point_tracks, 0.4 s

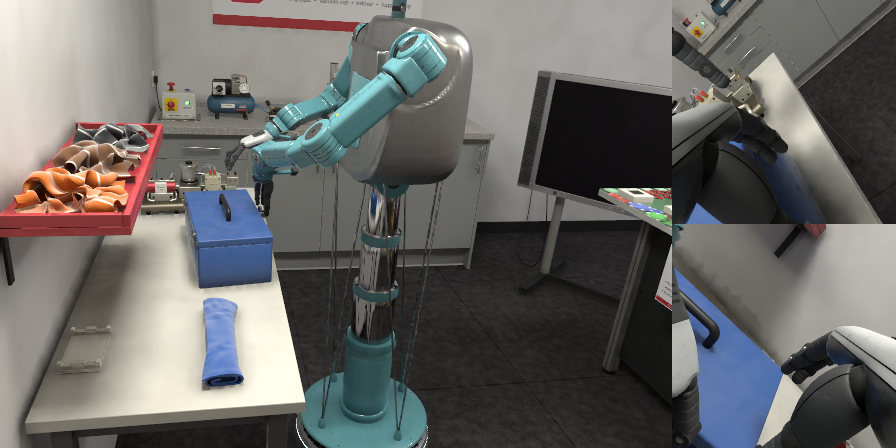R -291 -175 1865, -30 92 27, -88 -16 -44, 90, tips 15 -6 125, 21 99 126, 4 99 126. L -226 -55 1820, -6 93 37, 29 37 -88, 82, tips 15 2 124, 21 -95 125, 4 -94 125. Base. Camera 768, 6 -93 -37
0: (254.1, 132.4, 1.833)
1: (260.4, 171.7, 1.889)
2: (227.8, 164.8, 1.841)
3: (0.015, -0.006, 0.125)
4: (0.021, 0.099, 0.126)
5: (0.004, 0.099, 0.126)
10: (263.4, 168.4, 1.775)
11: (265.8, 211.1, 1.775)
12: (260.0, 199.9, 1.864)
13: (0.015, 0.002, 0.124)
14: (0.021, -0.095, 0.125)
15: (0.004, -0.094, 0.125)
base: (0.000, 0.000, 0.000)

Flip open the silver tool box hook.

4: (0.021, 0.098, 0.126)
5: (0.004, 0.100, 0.126)
10: (262.9, 169.6, 1.785)
11: (265.1, 211.8, 1.786)
12: (259.4, 200.9, 1.873)
13: (0.015, 0.000, 0.125)
14: (0.021, -0.094, 0.125)
